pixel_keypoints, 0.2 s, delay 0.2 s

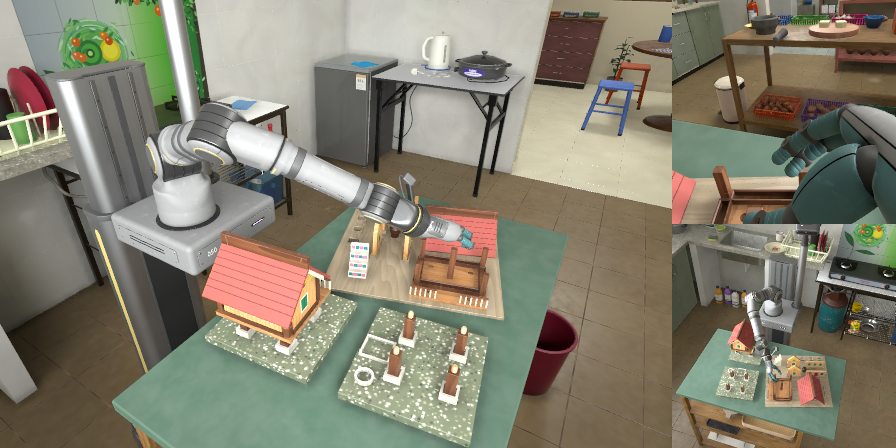R 252 27 906, 42 25 88, 83 30 -48, 40, tips 13 13 105, 18 66 106, 3 66 105. Base. Camera 641, -1 -85 -52

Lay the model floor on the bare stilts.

R619512487604524490630530506t500500500i500500500m500500500 B500500500
